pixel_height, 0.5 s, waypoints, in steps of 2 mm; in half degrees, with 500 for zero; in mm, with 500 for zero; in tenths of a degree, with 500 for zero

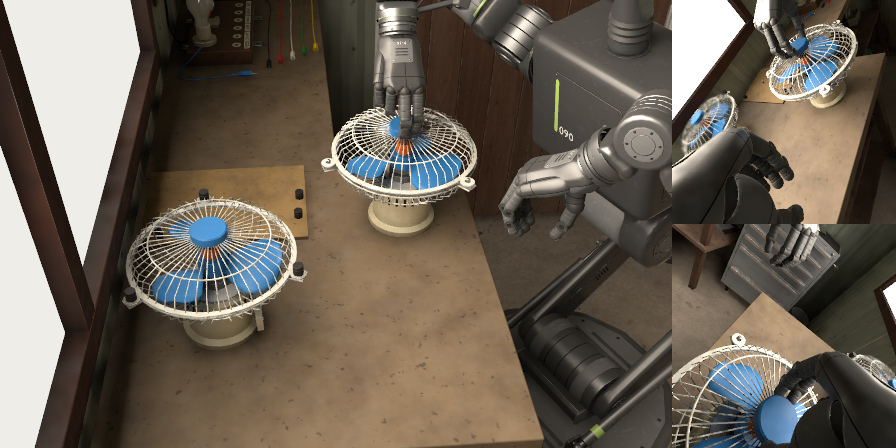R 106 680 1067, -1 100 0, 4 0 -100, 44, tips 15 16 124, 24 74 126, 6 75 125, -10 43 56, -22 42 51. L 266 665 791, 0 100 0, 82 0 -57, 25, tips 15 -27 125, 21 -67 125, 5 -66 126, -12 -68 121, -27 -69 109. Base. Camera 1698, -1 64 77, 100 1 0

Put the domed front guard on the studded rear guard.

R405124506500500500495t500499500i500501500m499500500r500499500l500500500 L541224516500500500501t500500500i500500501r499500500l500500500 B500500500
